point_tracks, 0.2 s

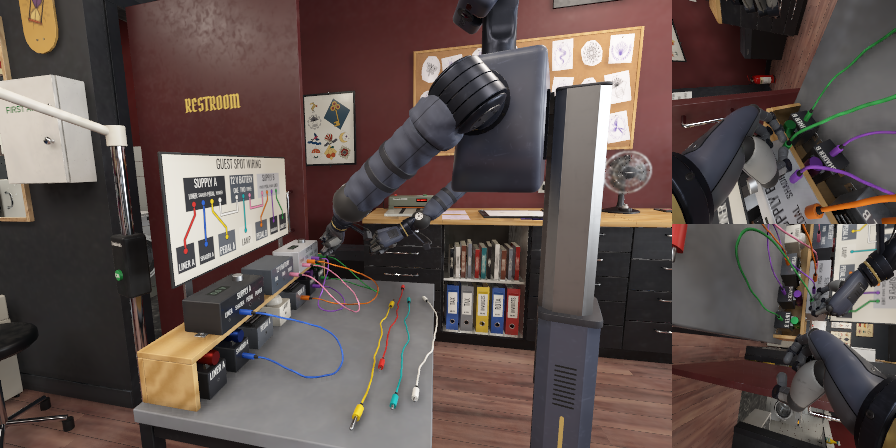R 154 118 1417, -46 60 65, -79 5 -61, 7, tips 18 31 106, 18 62 108, 7 44 74, -10 41 66, -21 39 60. L -47 114 1277, -63 76 13, -24 -4 -97, 0, tips 15 -35 106, 20 -56 108, 7 -45 62, -10 -43 56, -22 -42 51. Base. Camera 435, -3 -99 -16
0: (391.2, 235.5, 1.339)
1: (376.5, 252.7, 1.425)
2: (371.5, 253.4, 1.409)
3: (0.018, 0.031, 0.106)
4: (0.018, 0.062, 0.108)
5: (0.007, 0.044, 0.074)
6: (-0.010, 0.041, 0.066)
7: (-0.021, 0.039, 0.060)
10: (343.2, 229.5, 1.261)
11: (320.9, 255.3, 1.268)
12: (322.5, 255.0, 1.287)
13: (0.015, -0.035, 0.106)
14: (0.020, -0.056, 0.108)
15: (0.007, -0.045, 0.062)
16: (-0.010, -0.043, 0.056)
17: (-0.022, -0.042, 0.051)
base: (0.000, 0.000, 0.000)

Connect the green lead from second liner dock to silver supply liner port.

0: (391.2, 235.5, 1.339)
1: (376.5, 252.7, 1.426)
2: (371.4, 253.4, 1.409)
7: (-0.021, 0.040, 0.060)
10: (343.0, 229.5, 1.262)
11: (320.7, 255.4, 1.268)
12: (322.3, 255.1, 1.287)
13: (0.017, -0.052, 0.096)
14: (0.022, -0.041, 0.098)
15: (0.007, -0.044, 0.063)
16: (-0.010, -0.042, 0.057)
17: (-0.021, -0.041, 0.052)
